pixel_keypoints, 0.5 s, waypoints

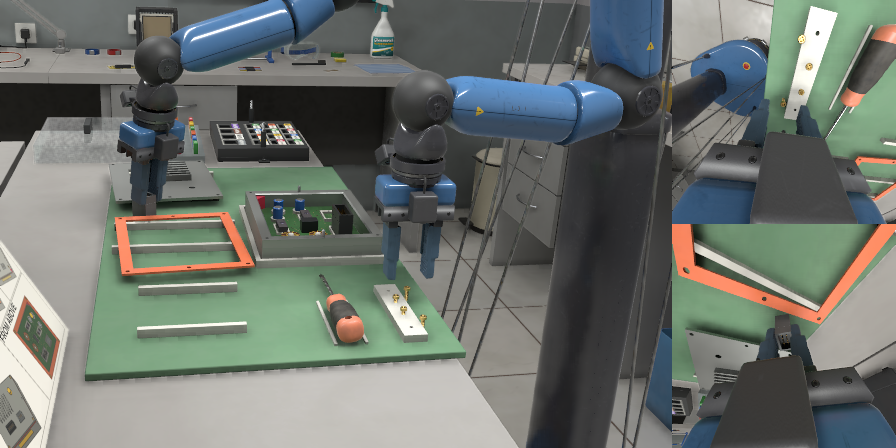R -308 -50 1355, -19 88 44, -65 23 -73, 21. L 96 57 1106, -5 94 34, -98 2 -21, 41. Base. Camera 1342, 5 -94 -34

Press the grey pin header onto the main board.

R333290484331395479321398490 L578434500 B500500500
